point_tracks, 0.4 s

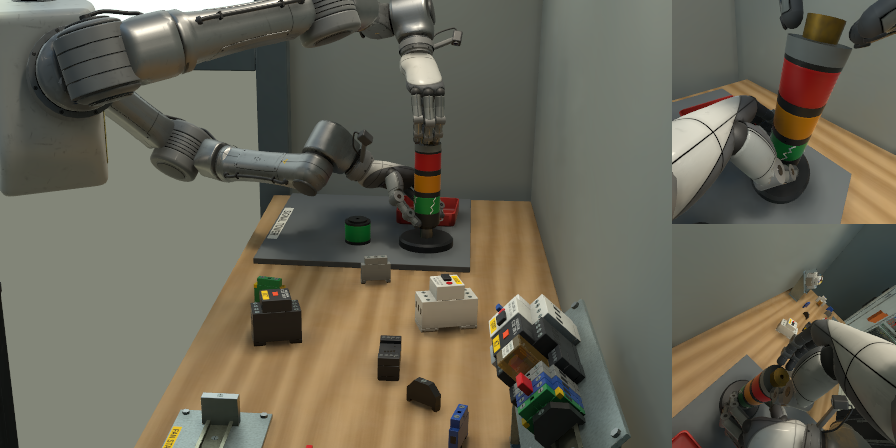R 173 -167 1836, 0 95 32, 9 32 -94, 35, tips 14 25 134, 24 76 135, 6 77 135, -11 77 131. L 171 -13 1888, 50 83 -24, -70 23 -67, 41, tips 14 -23 134, 26 -79 135, 7 -81 135, -11 -74 131. Base. Camera 656, -1 -95 -32
0: (430.0, 68.3, 1.798)
1: (425.5, 129.5, 1.862)
2: (430.9, 136.4, 1.810)
3: (0.014, 0.025, 0.134)
4: (0.024, 0.076, 0.135)
5: (0.006, 0.077, 0.135)
6: (-0.011, 0.077, 0.131)
10: (392.6, 164.7, 1.917)
11: (414.5, 219.9, 1.868)
12: (435.0, 212.7, 1.909)
13: (0.014, -0.023, 0.134)
14: (0.026, -0.079, 0.135)
15: (0.007, -0.081, 0.135)
16: (-0.011, -0.074, 0.131)
base: (0.000, 0.000, 0.000)

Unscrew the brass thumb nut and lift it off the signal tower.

0: (429.9, 68.7, 1.799)
1: (425.7, 130.5, 1.858)
2: (430.4, 136.0, 1.817)
3: (0.015, 0.031, 0.134)
4: (0.025, 0.073, 0.136)
5: (0.006, 0.072, 0.135)
6: (-0.011, 0.071, 0.131)
10: (392.5, 167.5, 1.919)
11: (416.8, 221.9, 1.875)
12: (432.4, 216.4, 1.907)
13: (0.020, -0.062, 0.120)
14: (0.023, -0.053, 0.128)
15: (0.007, -0.066, 0.131)
